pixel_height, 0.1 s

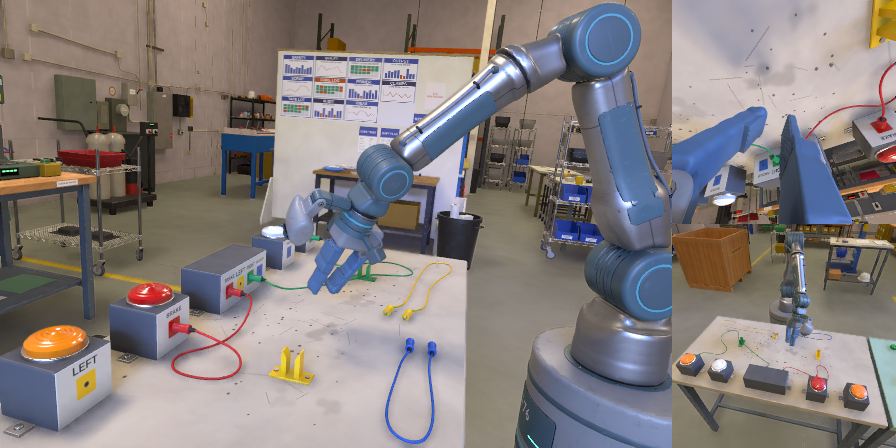R -14 293 790, -40 89 21, -82 -25 -52, 23. Base. Camera 384, 2 22 98, 100 -7 0

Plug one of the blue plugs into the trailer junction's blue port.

R336288091501519499500 B500500500
